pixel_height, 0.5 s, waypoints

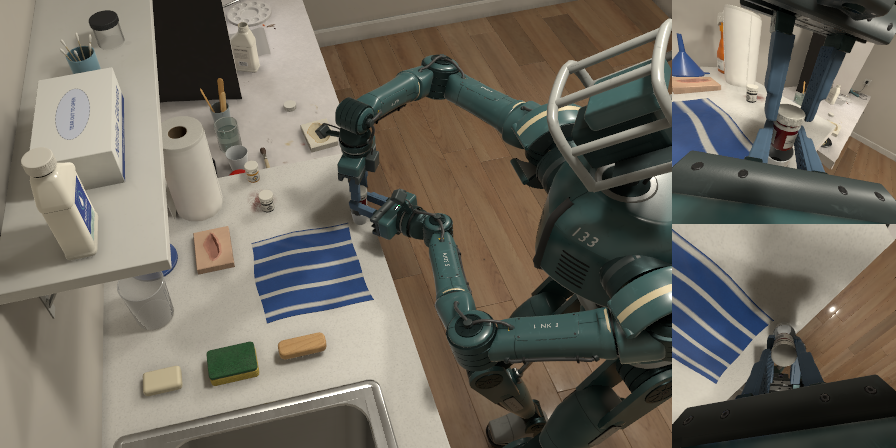R -22 1090 1074, 0 100 1, 36 -1 93, 32. L -22 1126 1074, -78 14 61, 62 0 79, 28. Camera 1196, -5 74 67, 100 7 0

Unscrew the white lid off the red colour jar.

R358187108499372498468 L359199070499500501472
